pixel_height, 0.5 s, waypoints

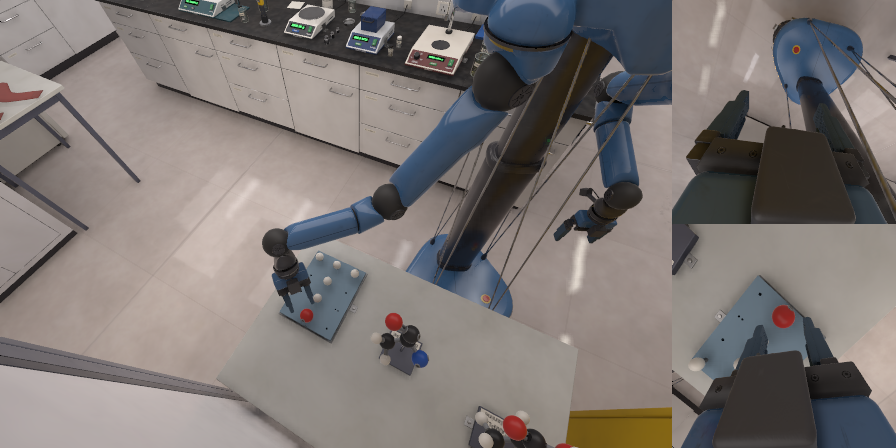R -161 891 291, 17 89 -43, -92 -2 -40, 53. L 737 939 511, 0 100 0, -99 0 12, 94. Base. Camera 1002, -5 84 53, 100 6 0

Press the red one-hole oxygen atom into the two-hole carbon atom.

R302305089496504496500 L574236063500500500500 B500500500
